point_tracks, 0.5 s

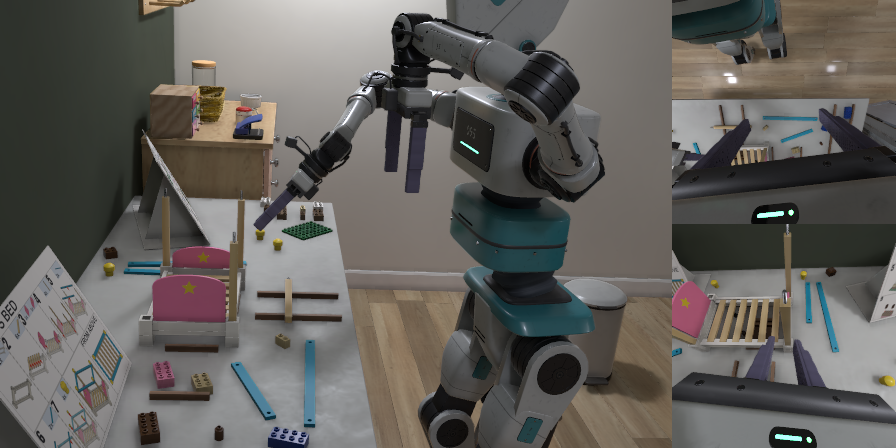R -182 -3 1778, -69 71 14, 0 -18 98, 35. L 121 -90 1350, -6 94 33, 20 33 -92, 128. Base. Camera 772, 6 -94 -33
0: (294.1, 186.7, 1.761)
1: (259.0, 223.9, 1.751)
2: (261.4, 219.8, 1.804)
10: (406.0, 109.8, 1.311)
11: (412.2, 185.7, 1.282)
12: (389.5, 163.9, 1.418)
base: (0.000, 0.000, 0.000)

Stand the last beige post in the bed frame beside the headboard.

0: (294.3, 193.5, 1.775)
1: (262.0, 232.2, 1.751)
2: (268.3, 234.3, 1.804)
10: (405.9, 110.3, 1.311)
11: (412.0, 186.2, 1.282)
12: (389.3, 164.3, 1.419)
